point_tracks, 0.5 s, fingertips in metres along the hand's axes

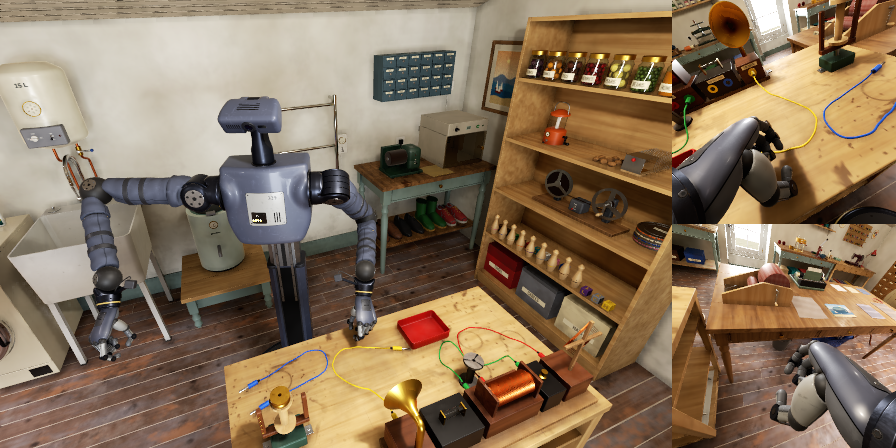R -614 373 991, 38 84 38, -24 49 -84, 14, tips 17 26 106, 18 67 108, 6 44 74, -10 40 66, -21 39 60. L 56 379 1168, -31 87 39, -28 -48 83, 15, tips 17 -26 107, 17 -68 108, 7 -44 75, -10 -40 66, -21 -39 59. Base. Camera 1798, -4 -86 -50
0: (97.4, 321.2, 0.945)
1: (128.5, 346.6, 1.005)
2: (119.7, 356.0, 0.977)
3 thumb: (0.017, 0.026, 0.106)
4 index: (0.018, 0.067, 0.108)
5 middle: (0.006, 0.044, 0.074)
6 ring: (-0.010, 0.040, 0.066)
7 little: (-0.021, 0.039, 0.060)
10: (363.4, 306.5, 1.122)
11: (349.8, 329.7, 1.183)
12: (353.0, 337.2, 1.154)
13 thumb: (0.017, -0.026, 0.107)
14 index: (0.017, -0.068, 0.108)
15 middle: (0.007, -0.044, 0.075)
16 ring: (-0.010, -0.040, 0.066)
17 little: (-0.021, -0.039, 0.059)
base: (0.000, 0.000, 0.000)

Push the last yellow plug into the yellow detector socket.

0: (97.3, 321.3, 0.945)
1: (128.5, 346.7, 1.005)
2: (119.6, 356.2, 0.977)
4 index: (0.018, 0.068, 0.107)
6 ring: (-0.010, 0.041, 0.067)
10: (367.4, 300.3, 1.128)
11: (356.3, 330.3, 1.164)
12: (365.0, 334.7, 1.146)
